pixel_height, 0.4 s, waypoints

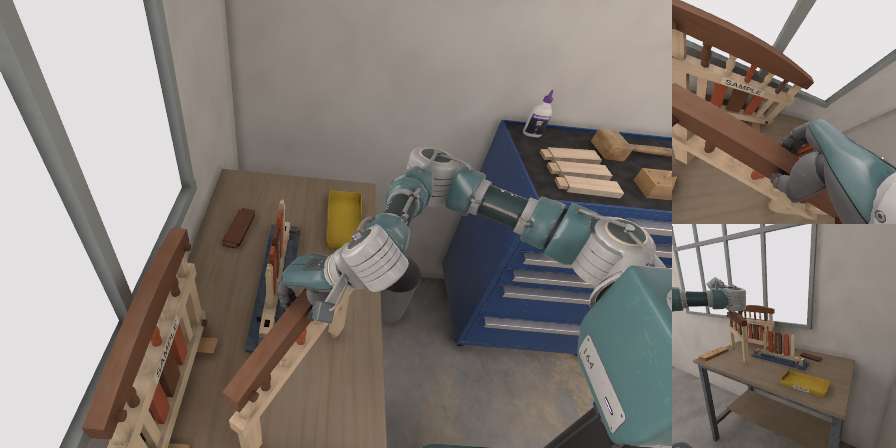R -1 639 434, 0 100 0, -85 0 52, 24, tips 15 27 124, 24 66 125, 6 66 125, -11 43 56, -22 42 51. Base. Camera 951, 6 70 71, 100 -9 0

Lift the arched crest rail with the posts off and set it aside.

R303308313500500500485t503532487i497482494m499484493r500500500l500500500 B500500500
